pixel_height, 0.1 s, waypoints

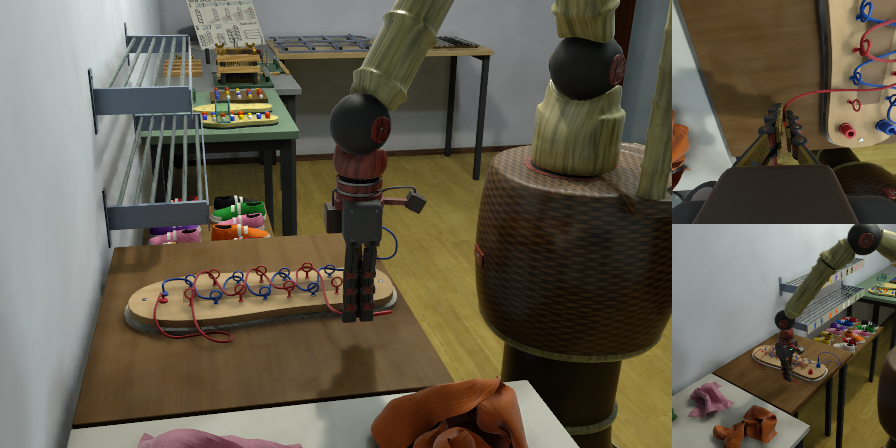R 35 501 928, 0 100 0, -13 0 99, 2. Camera 556, 0 37 93, 100 -1 0

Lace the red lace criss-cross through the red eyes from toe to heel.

R354304059500434500498
